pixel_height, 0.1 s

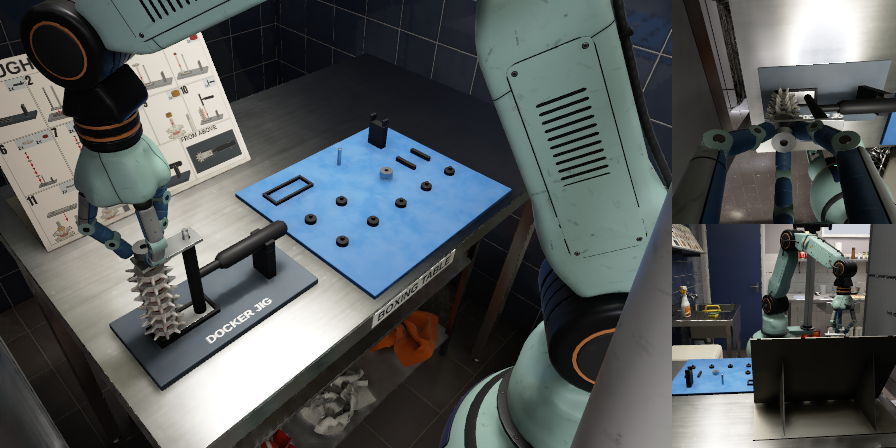R -213 420 444, 0 100 0, 98 0 21, 23, tips 0 -20 146, 16 10 146, -18 10 146. Base. Camera 598, 3 65 76, 100 -4 0

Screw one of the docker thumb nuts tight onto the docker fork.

R142245178500459500505t500498500i503501500m499502500 B500500500
